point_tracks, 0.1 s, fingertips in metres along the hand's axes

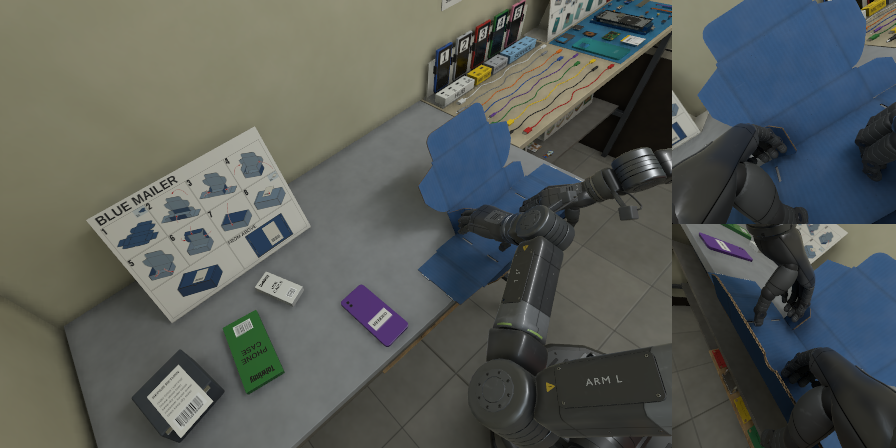R 503 11 893, 4 66 75, -95 -21 23, 69, tips 15 4 124, 21 89 125, 4 88 125, -12 90 122, -28 92 108. L 360 25 877, 21 46 87, 60 64 -48, 73, tips 15 -2 124, 21 -90 125, 4 -91 125, -13 -91 121, -27 -90 109. Base. Camera 1575, -14 -63 -76
0: (563.8, 191.9, 0.803)
1: (562.7, 231.7, 0.883)
2: (522.9, 223.8, 0.904)
3 thumb: (0.015, 0.004, 0.124)
4 index: (0.021, 0.089, 0.125)
5 middle: (0.004, 0.088, 0.125)
6 ring: (-0.012, 0.090, 0.122)
7 little: (-0.028, 0.092, 0.108)
10: (494.6, 208.7, 0.773)
11: (502.2, 246.4, 0.855)
12: (470.9, 221.0, 0.899)
13 thumb: (0.015, -0.002, 0.124)
14 index: (0.021, -0.090, 0.125)
15 middle: (0.004, -0.091, 0.125)
16 ring: (-0.013, -0.091, 0.121)
17 little: (-0.027, -0.090, 0.109)
base: (0.000, 0.000, 0.000)

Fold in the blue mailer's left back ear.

0: (560.7, 194.7, 0.813)
1: (563.8, 234.3, 0.889)
2: (521.3, 226.9, 0.914)
3 thumb: (0.015, 0.005, 0.124)
4 index: (0.021, 0.090, 0.125)
5 middle: (0.004, 0.100, 0.127)
7 little: (-0.028, 0.092, 0.109)
10: (492.9, 205.6, 0.787)
11: (500.6, 243.2, 0.868)
12: (469.7, 218.1, 0.913)
13 thumb: (0.015, -0.003, 0.124)
16 ring: (-0.013, -0.092, 0.121)
17 little: (-0.028, -0.093, 0.108)
